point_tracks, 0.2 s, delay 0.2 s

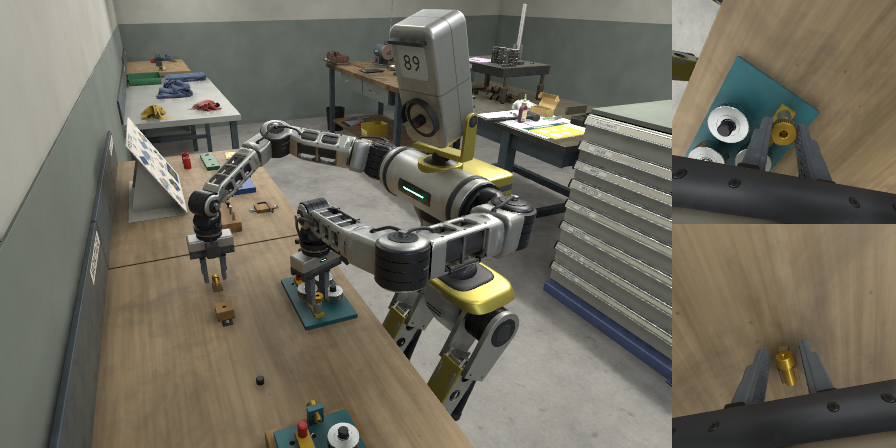R -319 137 1226, 1 90 44, 93 -17 32, 35. L -42 166 1070, 1 90 44, -73 31 -61, 27. Base. Camera 690, 0 -90 -44
0: (208.4, 234.6, 1.173)
1: (203.6, 277.0, 1.217)
2: (224.6, 272.8, 1.235)
10: (315.0, 249.6, 1.016)
11: (308.8, 299.2, 1.055)
12: (324.2, 291.0, 1.084)
base: (0.000, 0.000, 0.000)

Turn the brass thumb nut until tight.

0: (208.3, 234.7, 1.173)
1: (203.5, 277.0, 1.217)
2: (224.5, 272.8, 1.235)
10: (314.9, 249.8, 1.016)
11: (313.4, 303.0, 1.042)
12: (319.4, 287.5, 1.096)
